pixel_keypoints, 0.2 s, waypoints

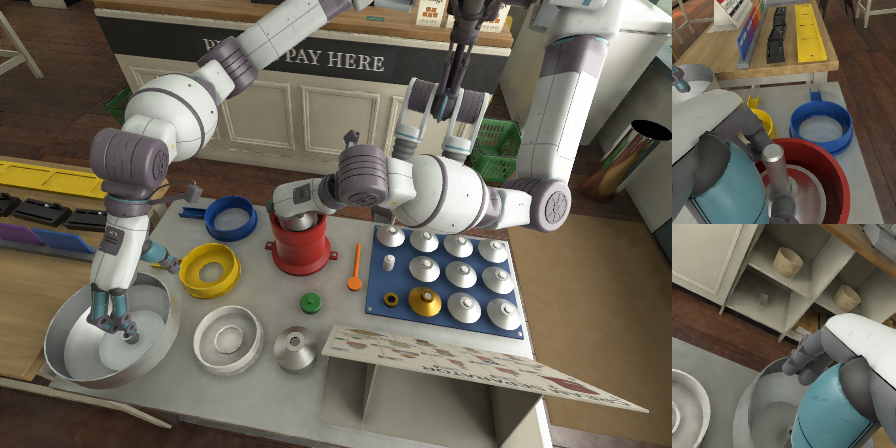R -342 130 601, -3 64 77, -34 71 -61, 107, tips 21 -6 153, 30 121 154, 6 121 155. L -87 -26 753, -6 28 96, 99 -10 9, 11, tips 24 -36 133, 26 -79 135, 8 -54 84. Camera 712, 3 -64 -77

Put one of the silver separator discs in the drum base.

R284550499336564497290648502t500500500i500500500m500500500 L459450494469479495453481494t500501500i500499500m500499499
